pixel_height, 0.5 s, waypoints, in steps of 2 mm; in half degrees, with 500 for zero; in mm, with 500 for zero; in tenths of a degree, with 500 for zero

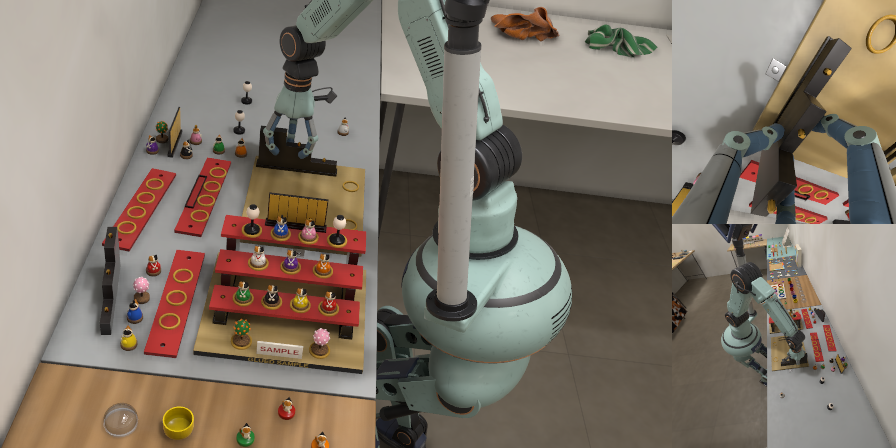R 7 998 1481, -3 100 -8, -5 -8 -100, 38, tips 0 -8 147, 30 22 147, -30 22 147. Base. Camera 1808, 7 63 77, 99 -11 0

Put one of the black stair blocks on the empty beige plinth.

R290126431500500501546t500466499i523510499m478509499 B500500500
